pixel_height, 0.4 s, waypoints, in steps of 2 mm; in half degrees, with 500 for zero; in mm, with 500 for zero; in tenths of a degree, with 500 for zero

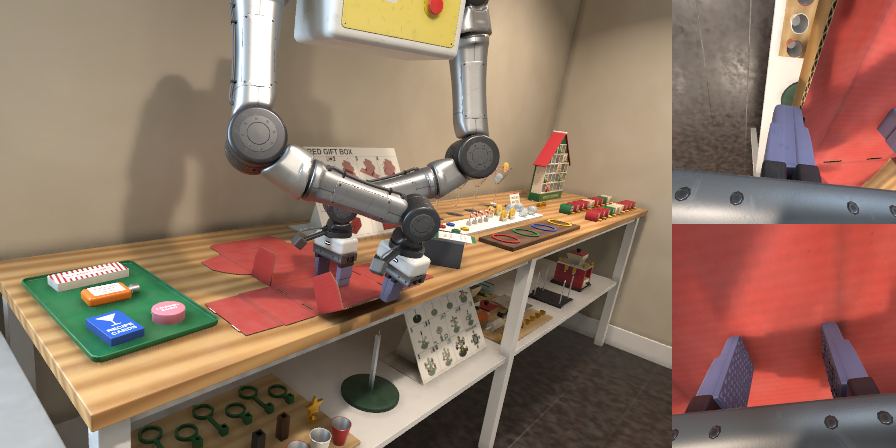R 35 406 1040, 0 100 0, -70 0 72, 60. L 151 370 883, -14 98 15, -68 -21 70, 0. Base. Camera 1281, 3 26 97, 99 -11 0

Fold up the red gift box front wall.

R331280432500500499501 L389284465513499513540
